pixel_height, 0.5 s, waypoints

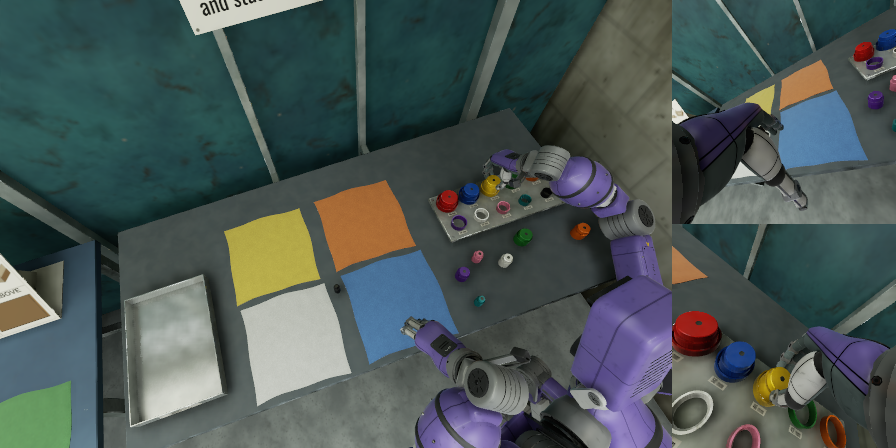R 408 928 623, 0 100 0, -39 0 92, 33, tips 16 21 124, 24 69 126, 6 69 126, -10 43 56. L 147 813 126, 0 100 0, 61 0 -79, 96, tips 15 12 123, 21 -106 124, 4 -106 125, -13 -107 122. Base. Camera 989, -7 88 47, 100 8 0

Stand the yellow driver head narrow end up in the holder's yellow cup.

R492180052500500500485t502523495i498486496m500488495r500499500 L432345176 B500500500
